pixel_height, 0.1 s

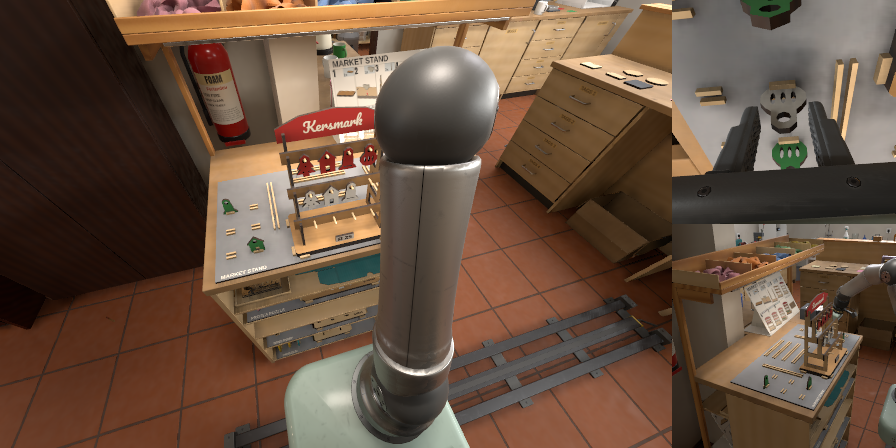R 203 490 561, -8 96 27, -96 0 -27, 38. Base. Camera 550, 0 76 65, 100 0 0

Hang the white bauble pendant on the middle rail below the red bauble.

R403185058 B500500500
